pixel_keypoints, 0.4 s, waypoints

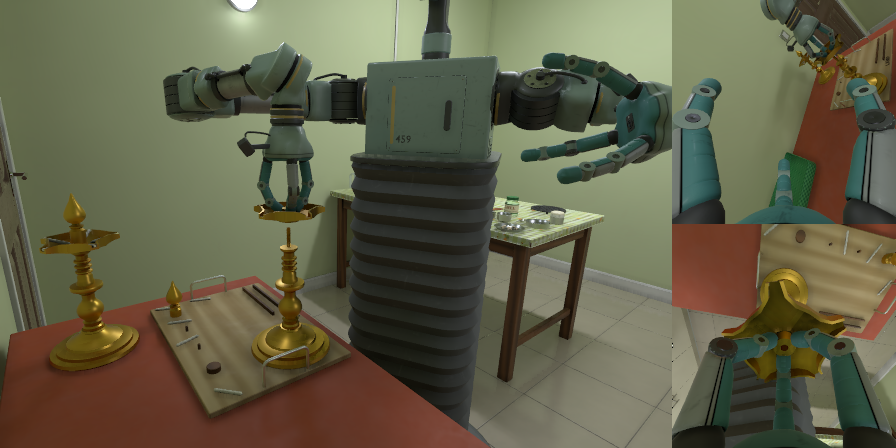R -89 -31 718, -1 97 26, -30 -25 92, 18, tips 0 -17 144, 15 9 144, -15 8 144. L 269 -116 482, -98 5 19, 19 20 96, 142, tips 0 82 147, 71 -41 147, -71 -41 147. Base. Camera 459, 1 -97 -25

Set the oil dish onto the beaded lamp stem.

R451379502453477511451474492t500523486i467485475m533484474 L818346502691396502736311503 B500500500
